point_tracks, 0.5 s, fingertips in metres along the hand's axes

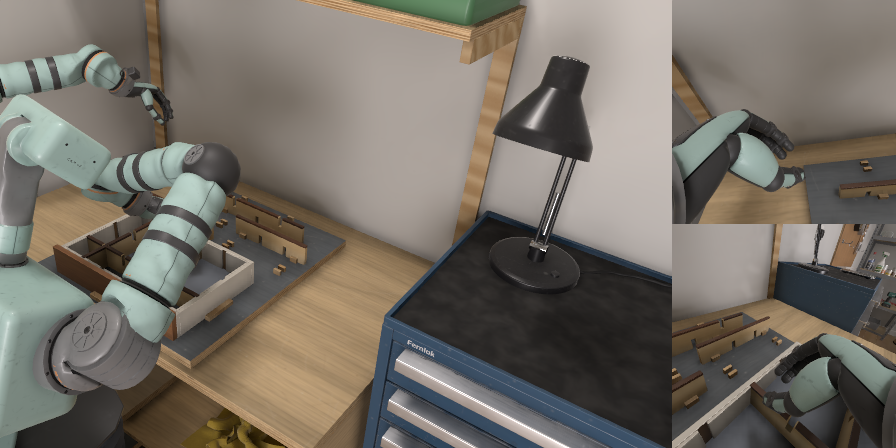R -317 7 1298, 10 44 89, 95 22 -22, 22, tips 13 22 104, 17 57 105, 4 56 105. L -415 -257 1506, 46 81 36, -23 50 -84, 22, tips 13 -22 105, 18 -57 105, 3 -57 105. Base. Camera 839, 8 -85 -52
0: (162.8, 198.8, 1.191)
1: (174.0, 224.0, 1.302)
2: (192.1, 228.5, 1.293)
3 thumb: (0.013, 0.022, 0.104)
4 index: (0.017, 0.057, 0.105)
5 middle: (0.004, 0.056, 0.105)
10: (135.0, 72.4, 1.463)
11: (159.6, 120.0, 1.488)
12: (167.6, 113.8, 1.523)
13 thumb: (0.013, -0.022, 0.105)
14 index: (0.018, -0.057, 0.105)
15 middle: (0.003, -0.057, 0.105)
base: (0.000, 0.000, 0.000)

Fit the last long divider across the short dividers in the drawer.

0: (197.7, 187.1, 1.238)
1: (193.0, 212.7, 1.344)
2: (212.8, 213.4, 1.349)
3 thumb: (0.012, 0.022, 0.104)
10: (134.9, 72.3, 1.463)
11: (159.5, 120.0, 1.488)
12: (167.5, 113.7, 1.523)
